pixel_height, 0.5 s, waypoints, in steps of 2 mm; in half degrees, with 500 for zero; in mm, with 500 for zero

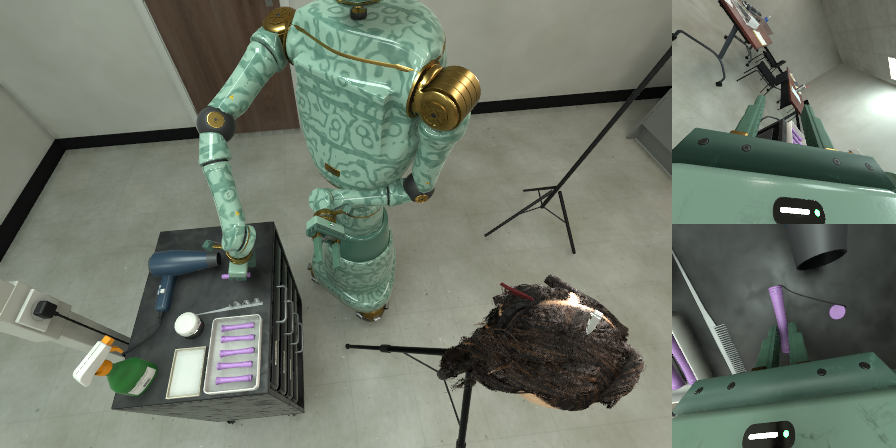R -330 875 418, -26 97 -2, -8 0 100, 14. L -51 763 399, 8 3 -100, -72 -69 -8, 51. Camera 1744, -3 83 56, 100 4 0

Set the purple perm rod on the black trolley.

R240273433500499499494 L327260490500500500500
